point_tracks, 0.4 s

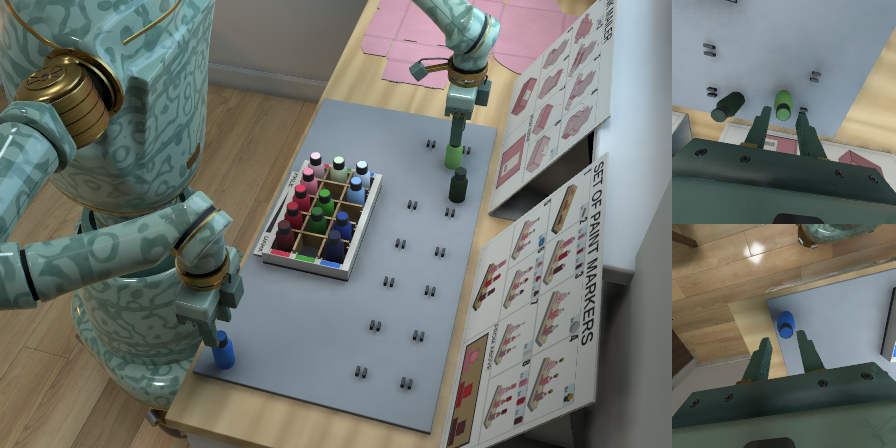R -171 148 1056, 1 68 73, 28 -70 65, 36. L 227 -172 1367, 1 68 73, 28 -70 66, 36. Base. Camera 983, -1 -68 -74
0: (204.5, 272.7, 0.968)
1: (208.7, 341.3, 1.037)
2: (223.6, 310.5, 1.074)
10: (464.8, 77.0, 1.280)
11: (459.3, 121.3, 1.385)
12: (454.3, 139.8, 1.349)
base: (0.000, 0.000, 0.000)

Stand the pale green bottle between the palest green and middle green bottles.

0: (204.5, 272.8, 0.968)
1: (208.6, 341.4, 1.037)
2: (223.6, 310.5, 1.074)
10: (463.6, 85.0, 1.291)
11: (458.3, 128.3, 1.397)
12: (453.3, 146.8, 1.361)
